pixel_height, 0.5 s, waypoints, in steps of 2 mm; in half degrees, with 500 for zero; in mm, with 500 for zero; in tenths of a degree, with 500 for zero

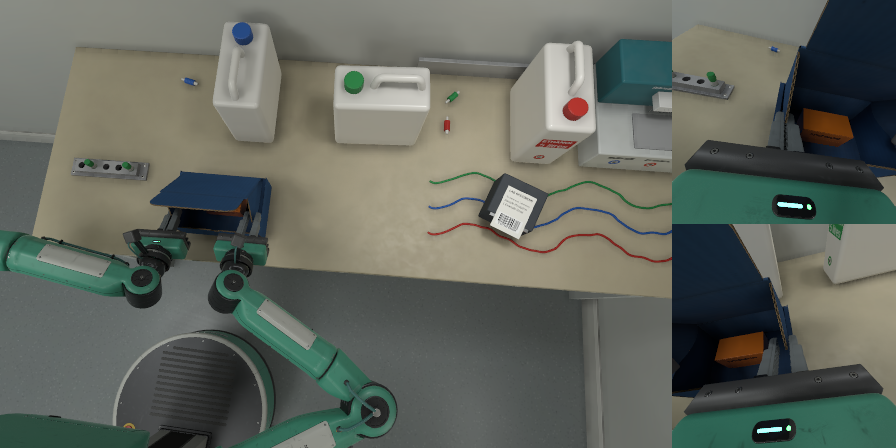R -217 951 209, 9 52 85, 99 1 -10, 16. L -406 956 226, 6 46 88, 100 -1 -7, 3. Base. Camera 1883, -2 98 20, 100 2 0

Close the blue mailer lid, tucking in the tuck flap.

R251227477497491497500 L174211463501500500502 B500500500
